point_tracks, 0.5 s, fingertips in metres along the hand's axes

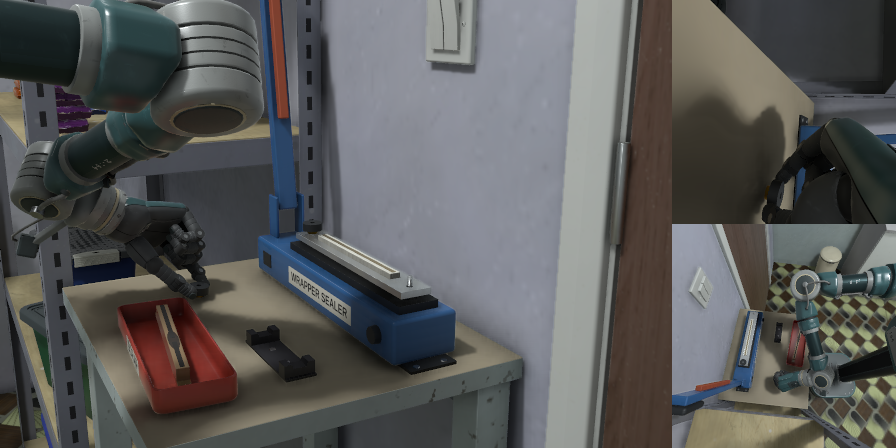R -181 77 1002, 67 74 2, 27 -27 93, 11, tips 16 28 124, 15 63 126, 7 45 65, -10 42 57, -22 41 52. Base. Camera 350, -1 -97 -26
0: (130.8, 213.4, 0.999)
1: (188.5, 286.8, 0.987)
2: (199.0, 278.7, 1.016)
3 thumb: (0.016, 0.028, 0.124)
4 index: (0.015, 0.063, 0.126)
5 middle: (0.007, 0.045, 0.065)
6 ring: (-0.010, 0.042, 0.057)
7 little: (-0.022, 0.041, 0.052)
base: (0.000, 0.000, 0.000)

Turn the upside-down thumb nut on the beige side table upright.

0: (125.3, 221.5, 1.005)
1: (190.4, 286.8, 0.993)
2: (197.2, 281.6, 1.012)
3 thumb: (0.016, 0.036, 0.123)
4 index: (0.016, 0.057, 0.123)
7 little: (-0.021, 0.041, 0.052)
